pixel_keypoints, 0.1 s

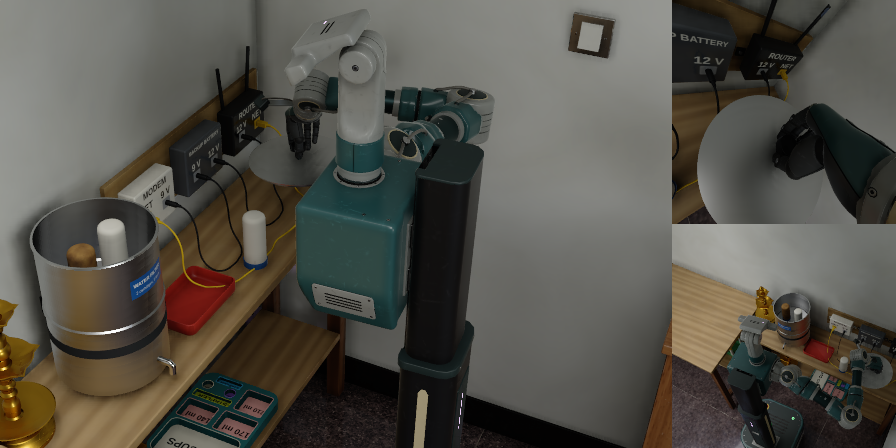R -87 -165 2229, 0 83 56, -21 -55 81, 19, tips 15 30 123, 21 64 125, 4 64 125, -12 59 122, -28 61 109. Base. Camera 1331, 1 -83 -56

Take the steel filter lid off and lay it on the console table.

R463346518465421521464412515t502520493i499485495m500492497r500500500l500501500 B500500500
